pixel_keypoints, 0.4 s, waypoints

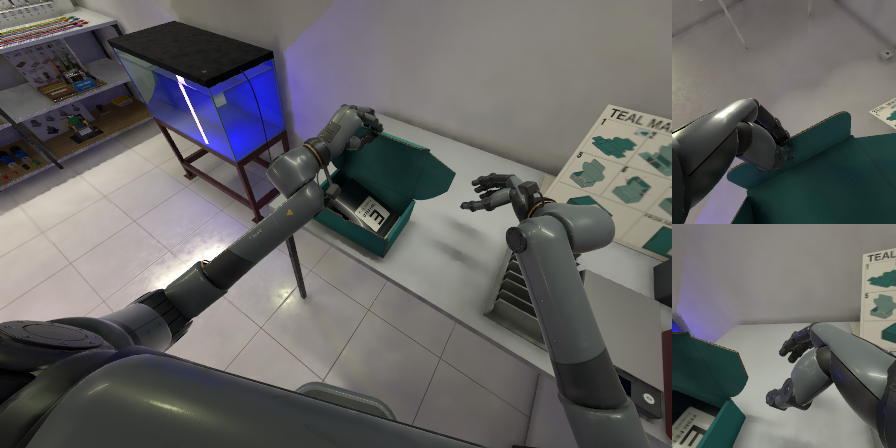R 326 -68 613, -56 2 83, 61 -66 43, 57, tips 17 10 124, 27 84 125, 6 84 125, -16 84 121. L 86 -209 580, 72 -18 68, -28 81 51, 0, tips 17 -39 122, 24 -52 124, 6 -52 125, -13 -51 121. Base. Camera 1378, 0 -61 -79

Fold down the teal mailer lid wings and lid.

R695443508628471503642439509t500500500i500500500m500499500r500500500 L500355507536369509540352504t506465480i499519491m500511493r500506497 B500500500
